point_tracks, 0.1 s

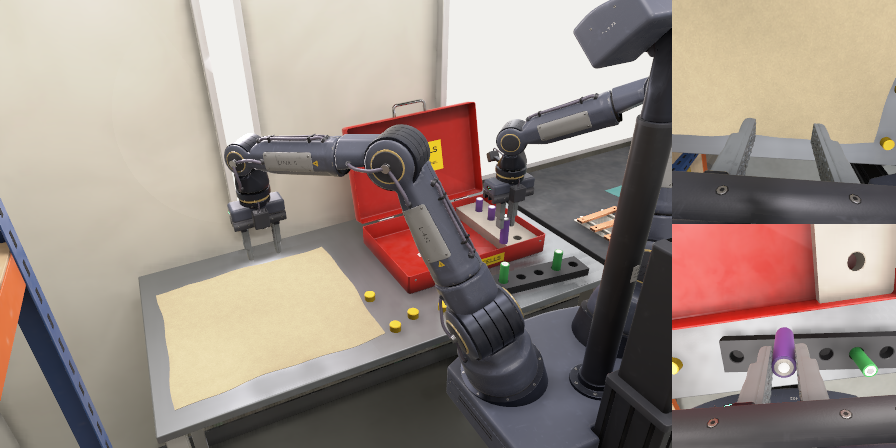R 422 -5 1295, 7 86 50, 95 -22 24, 20. L -157 56 1128, 8 86 50, 93 -25 27, 50. Base. Camera 826, -8 -86 -50
0: (508.8, 177.3, 1.235)
1: (497.3, 222.7, 1.290)
2: (511.2, 219.2, 1.299)
10: (254.2, 200.2, 1.068)
11: (278.5, 244.8, 1.137)
12: (247.1, 253.2, 1.118)
base: (0.000, 0.000, 0.000)

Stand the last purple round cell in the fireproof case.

0: (516.7, 169.0, 1.275)
1: (508.6, 212.6, 1.332)
2: (515.2, 210.9, 1.337)
10: (254.3, 200.2, 1.067)
11: (278.5, 244.8, 1.137)
12: (247.1, 253.2, 1.118)
